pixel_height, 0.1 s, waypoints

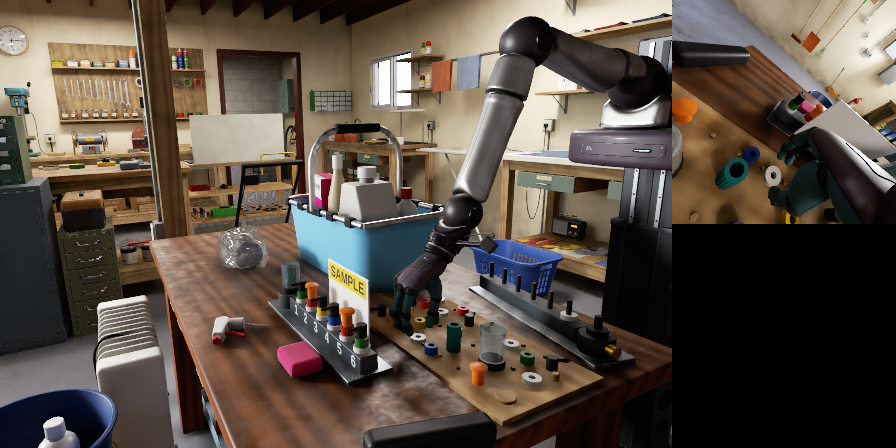R 150 392 812, -1 100 0, -90 -1 -45, 38, tips 15 21 124, 24 73 126, 7 73 125, -10 40 66, -21 39 59. Base. Camera 435, -1 22 97, 100 3 0

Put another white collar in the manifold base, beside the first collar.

R418331028500499499501t500499500i500500500m500500500r500500499l499500500 B500500500
